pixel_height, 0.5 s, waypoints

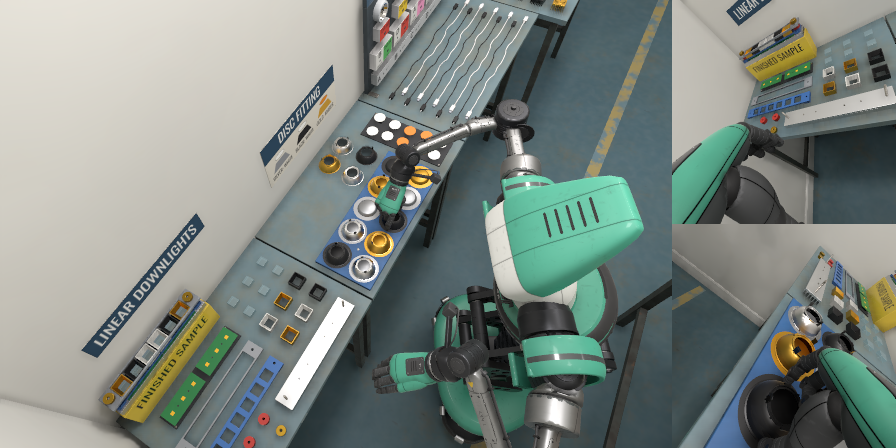R 94 1290 748, 0 100 0, -51 0 -86, 43, tips 15 6 125, 15 84 126, 7 45 63, -10 42 56, -22 42 51. L 80 1081 229, 0 100 0, 100 0 -2, 96, tips 15 12 123, 21 -106 124, 4 -106 125, -13 -107 122, -28 -104 102. Base. Camera 1318, -6 87 49, 100 7 0

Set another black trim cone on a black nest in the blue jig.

R392214044500503500506t500496500i500506500m500500502r500500501l501500500 L403371237 B500500500
